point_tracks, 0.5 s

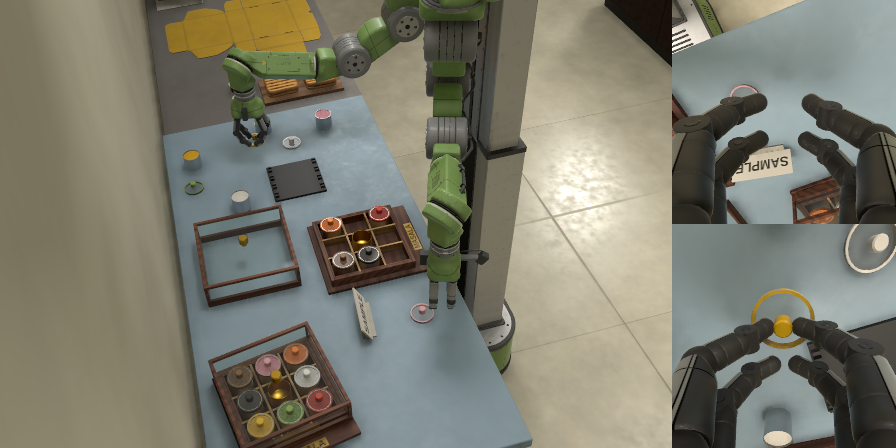R -242 -250 2166, 7 71 70, 100 -1 -9, 13, tips 18 -15 147, 18 14 147, -18 11 146, -18 -11 146. L 229 155 1607, 6 71 70, -10 70 -70, 28, tips 19 22 147, 18 -22 147, -18 -21 147, -18 21 147. Base. Camera 1408, -7 -71 -70
0: (246.1, 103.8, 2.082)
1: (246.8, 137.7, 2.167)
2: (258.0, 137.5, 2.164)
3: (0.018, -0.015, 0.147)
4: (0.018, 0.014, 0.147)
5: (-0.018, 0.011, 0.146)
6: (-0.018, -0.011, 0.146)
10: (442.9, 256.9, 1.523)
11: (440.6, 302.9, 1.591)
12: (440.6, 286.0, 1.624)
13: (0.019, 0.022, 0.147)
14: (0.018, -0.022, 0.147)
15: (-0.018, -0.021, 0.147)
16: (-0.018, 0.021, 0.147)
base: (0.000, 0.000, 0.000)

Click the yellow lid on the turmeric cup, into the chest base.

0: (245.6, 104.0, 2.082)
1: (246.9, 137.8, 2.168)
2: (256.9, 137.7, 2.165)
3: (0.018, -0.013, 0.146)
4: (0.018, 0.012, 0.146)
5: (-0.018, 0.013, 0.146)
6: (-0.018, -0.012, 0.146)
10: (442.2, 256.9, 1.523)
11: (439.9, 302.9, 1.591)
12: (440.0, 286.0, 1.624)
15: (-0.018, -0.022, 0.147)
16: (-0.018, 0.022, 0.147)
base: (0.076, -0.024, -0.002)
